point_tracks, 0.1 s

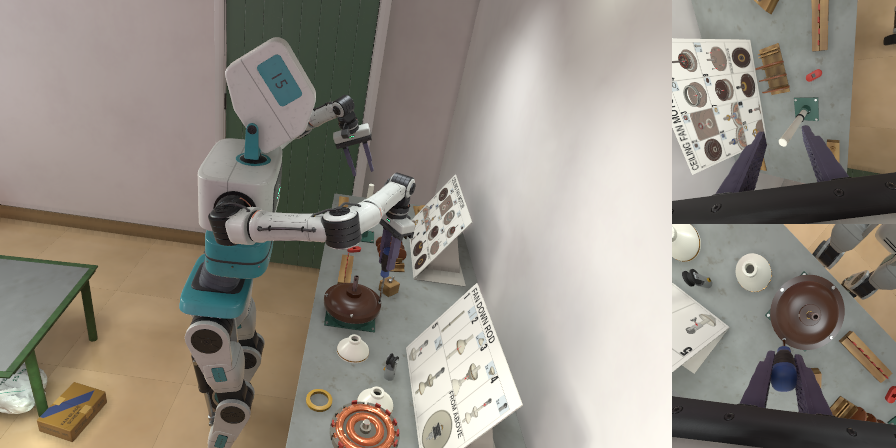R 155 117 1512, -11 87 48, -49 -47 73, 29. L 99 -201 1846, 29 78 55, -96 23 17, 55. Base. Camera 1024, 11 -87 -48
0: (392.5, 227.4, 1.454)
1: (390.6, 265.9, 1.494)
2: (381.5, 257.5, 1.530)
10: (353.0, 140.4, 1.780)
11: (352.0, 171.3, 1.852)
12: (371.5, 166.2, 1.840)
base: (0.000, 0.000, 0.000)

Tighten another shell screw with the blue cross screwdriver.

0: (391.7, 229.0, 1.458)
1: (385.5, 265.0, 1.506)
2: (384.9, 261.3, 1.524)
10: (353.3, 140.5, 1.780)
11: (352.2, 171.4, 1.852)
12: (371.7, 166.3, 1.840)
